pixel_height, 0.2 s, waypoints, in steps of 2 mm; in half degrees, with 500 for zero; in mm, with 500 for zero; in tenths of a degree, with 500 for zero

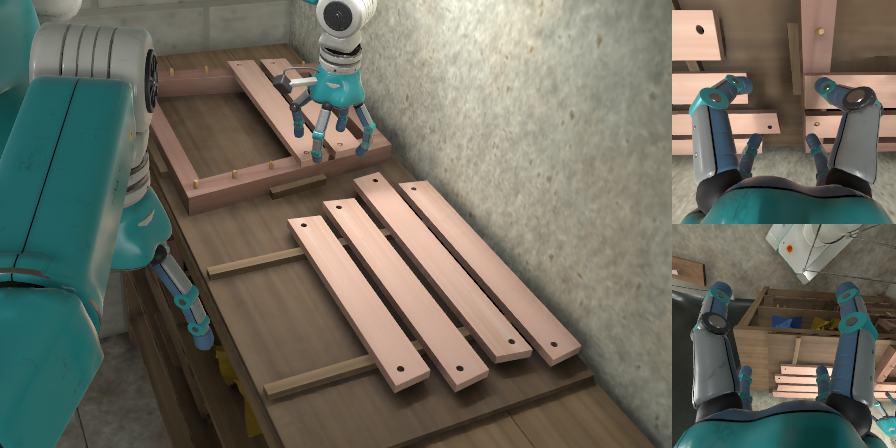R -135 447 444, 0 100 0, 28 0 96, 126, tips 0 -73 123, 72 0 123, 0 72 123, -72 0 123. L 47 596 995, -2 100 1, -94 -2 34, 86, tips 0 50 123, 50 0 123, 0 -50 123, -50 0 123. Base. Camera 1508, 6 60 79, 100 -9 0

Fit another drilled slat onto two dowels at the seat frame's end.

R121312530 L336163456500500500501t500500500i500500500m500499500r499500500 B500500500
